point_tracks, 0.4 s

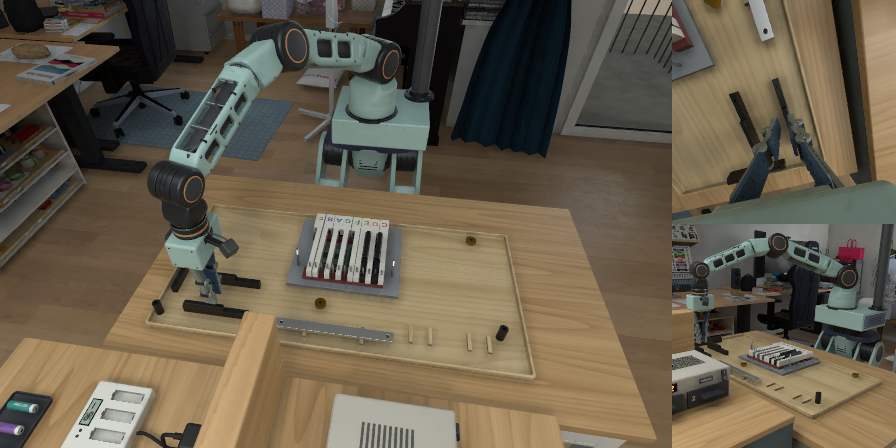R -258 139 880, 0 73 69, -20 67 -71, 15. Base. Camera 779, 0 -74 -68
0: (198.1, 250.4, 0.798)
1: (214.5, 283.3, 0.893)
2: (207.7, 296.4, 0.868)
base: (0.000, 0.000, 0.000)

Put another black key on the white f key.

0: (195.6, 254.6, 0.800)
1: (211.1, 287.5, 0.894)
2: (205.0, 300.5, 0.869)
